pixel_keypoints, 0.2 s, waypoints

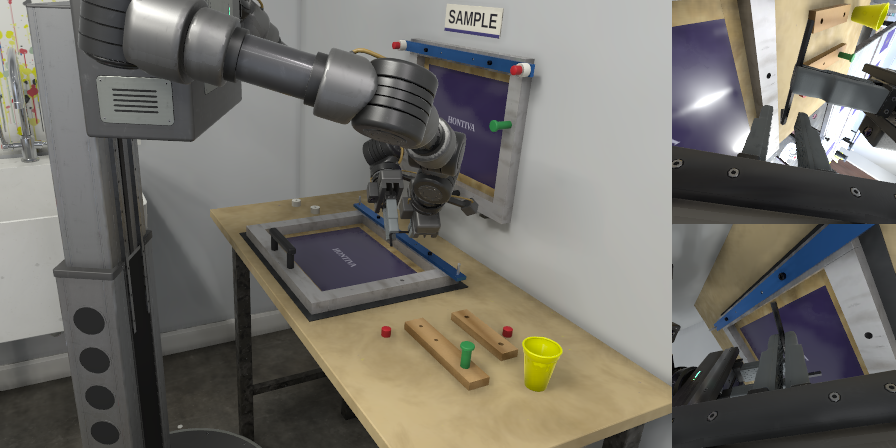R 165 13 1277, -8 47 88, 6 88 -46, 5. L 119 15 1281, 5 88 -47, 8 -47 -88, 25. Base. Camera 602, 3 -93 -37

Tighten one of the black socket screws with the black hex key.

R588465500576502499577513501 L550437500555506508554512492 B500500500
